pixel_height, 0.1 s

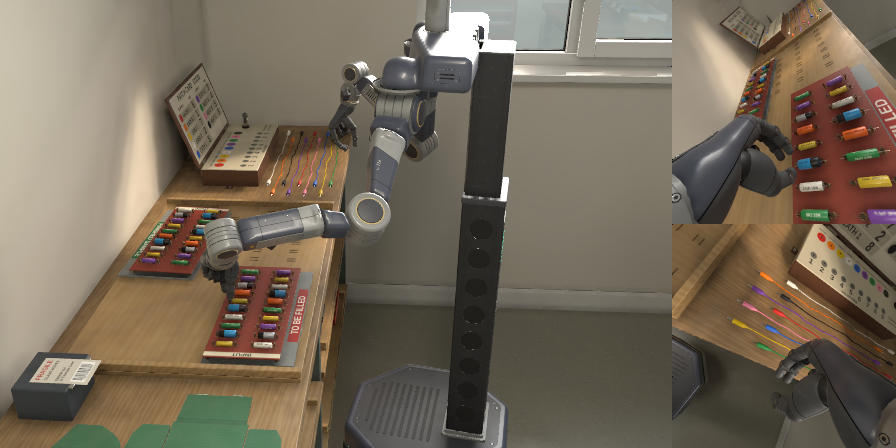R 37 830 2252, 41 90 -11, -88 43 22, 20, tips 15 30 124, 24 64 125, 6 64 125, -10 40 66, -21 39 59. L -250 869 1415, -2 100 7, 26 7 -96, 16, tips 15 -31 124, 24 -62 125, 6 -62 125, -10 -41 66, -22 -40 59. Base. Camera 965, 0 44 90, 100 1 0

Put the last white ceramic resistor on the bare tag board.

R349144135500500500499t500499500i500500500m500501500r500500500l500500500 L226286096499481499501t500500500i500500500m500500500r500500500l500500500 B500500500
